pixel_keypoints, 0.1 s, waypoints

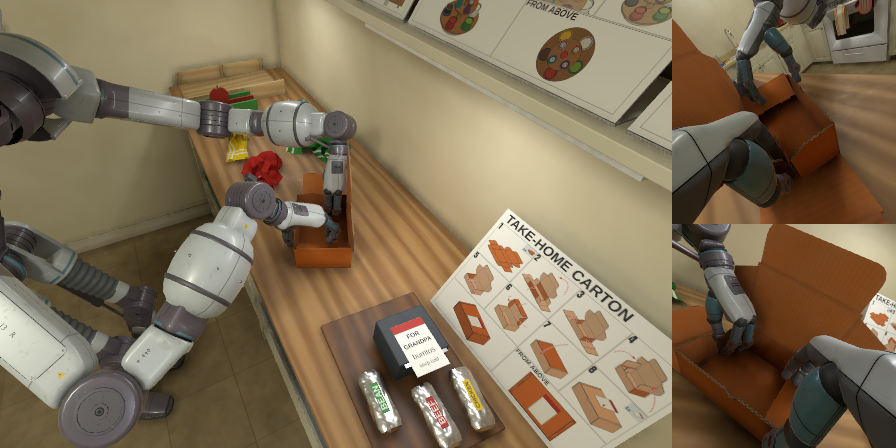R -72 37 989, 2 58 82, 98 -19 11, 84, tips 22 6 153, 30 110 155, 6 110 155. L -18 -54 1158, -8 72 69, -6 -70 71, 0, tips 22 -50 151, 30 -67 153, 6 -69 152. Base. Camera 1659, 2 -71 -70

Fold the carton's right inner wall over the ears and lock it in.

R475480506456526497490518505t500501500i500500500m500500500 L496433509493475508494481508t503478491i499516493m501506498 B500500500
